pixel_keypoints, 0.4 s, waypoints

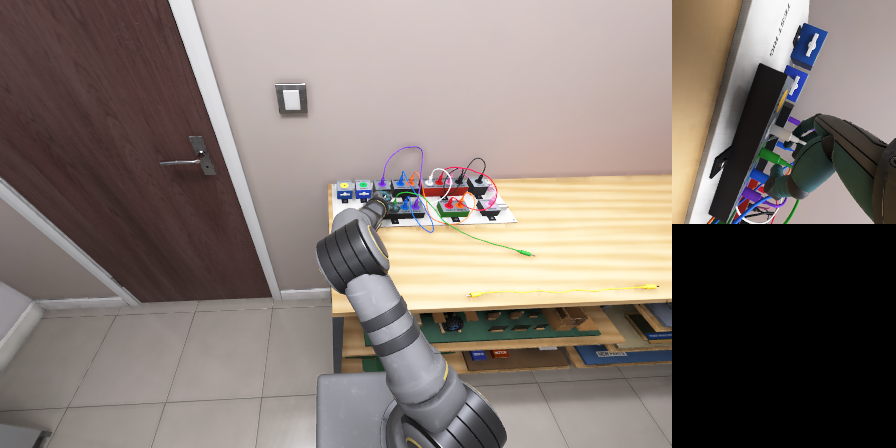R 187 -72 869, 82 1 57, -39 -71 58, 16, tips 14 20 91, 14 59 92, 5 37 59. Base. Camera 645, 0 -68 -73

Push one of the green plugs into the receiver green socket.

R540436400572448415563434422t500493499i499507500m500500504 B500500500
